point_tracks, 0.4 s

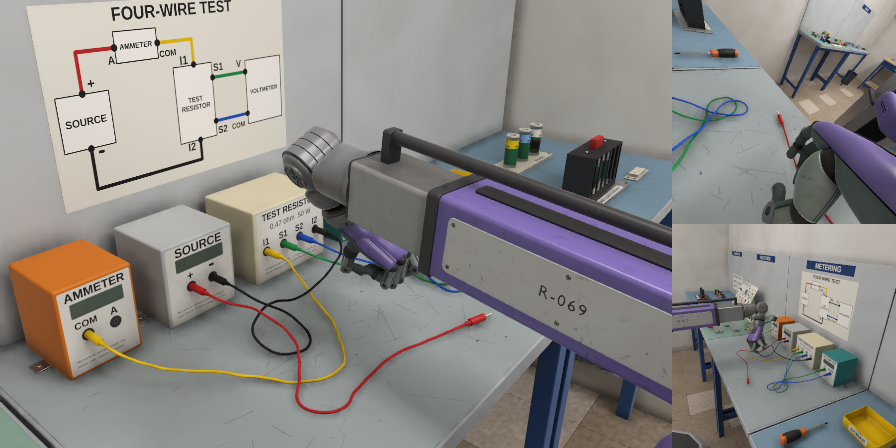R 61 85 923, -11 77 62, 97 21 -9, 19, tips 17 22 105, 17 74 105, 6 37 87, -8 32 78, -18 32 70. Base. Camera 532, 0 -92 -40
0: (388.5, 217.4, 0.848)
1: (362.7, 276.5, 0.925)
2: (387.8, 282.1, 0.921)
3: (0.017, 0.022, 0.105)
4: (0.017, 0.074, 0.105)
5: (0.006, 0.037, 0.087)
6: (-0.008, 0.032, 0.078)
7: (-0.018, 0.032, 0.070)
base: (0.000, 0.000, 0.000)

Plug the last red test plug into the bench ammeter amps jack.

0: (456.0, 228.0, 0.843)
1: (430.5, 279.9, 0.932)
2: (453.2, 291.6, 0.917)
3: (0.017, 0.021, 0.105)
4: (0.016, 0.074, 0.105)
6: (-0.008, 0.031, 0.078)
